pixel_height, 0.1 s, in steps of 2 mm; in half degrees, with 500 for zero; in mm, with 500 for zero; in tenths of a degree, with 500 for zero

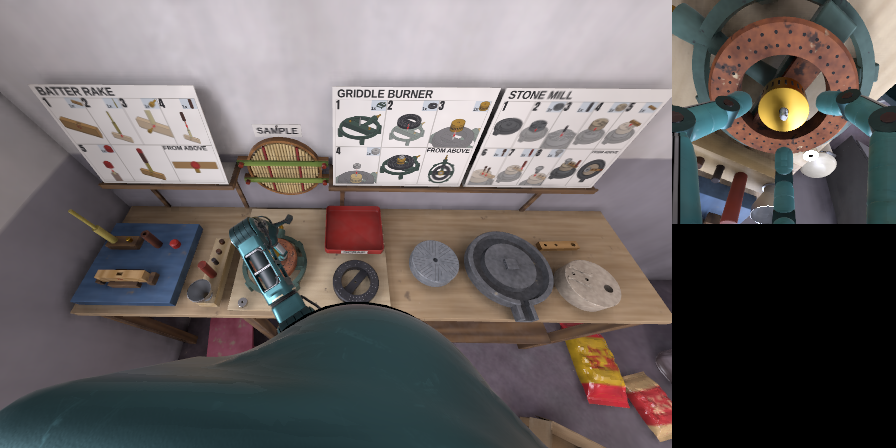R -218 748 380, 0 100 -1, 7 -1 -100, 64, tips 0 -40 152, 35 20 152, -35 20 152. Base. Camera 1694, 0 84 55, 100 0 0

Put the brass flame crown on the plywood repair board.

R271254461500500500501t500500500i500500500m501499500 B500500500
